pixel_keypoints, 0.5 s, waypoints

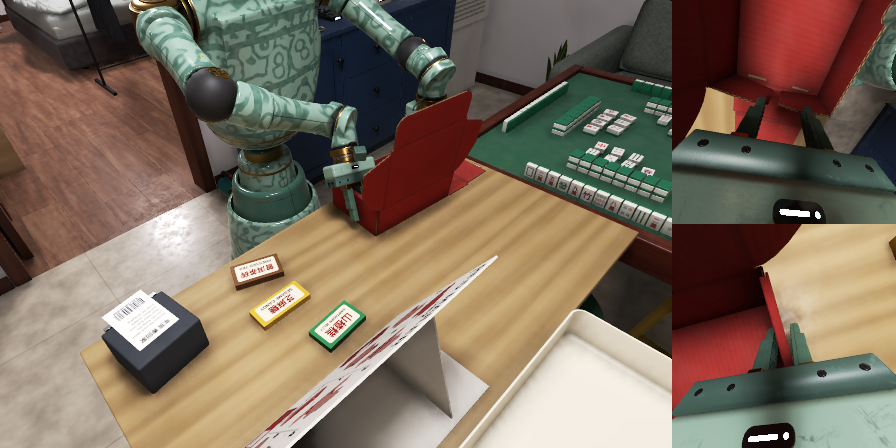R 53 -22 988, 22 96 14, -84 26 -48, 19. L 221 -175 1083, 5 76 65, -64 -48 60, 49. Base. Camera 1442, -5 -76 -65

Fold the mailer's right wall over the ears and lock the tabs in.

R514411505532486504514492499 L591332507575389508599407505 B500500500
